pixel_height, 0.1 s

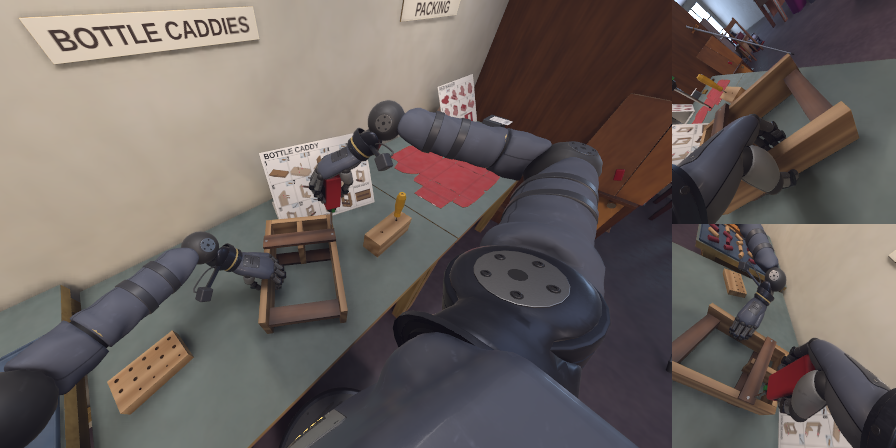R -10 380 448, -4 100 7, -100 -3 -6, 35, tips 2 22 122, 21 69 125, 5 74 125, -12 78 122, -28 88 110. L -199 598 312, -1 100 5, -99 0 -14, 38, tips 15 -20 125, 21 -74 125, 4 -73 125, -13 -74 121, -28 -76 109. Base. Head -40 47. Camera 672, 0 73 68, 100 0 0

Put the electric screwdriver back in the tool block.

R332195294500504500486t505532490i499483494m500488497r501495499l500501500 L266284081500500500499t500501500i500500500m500500500r500500500l500500500 B500500500
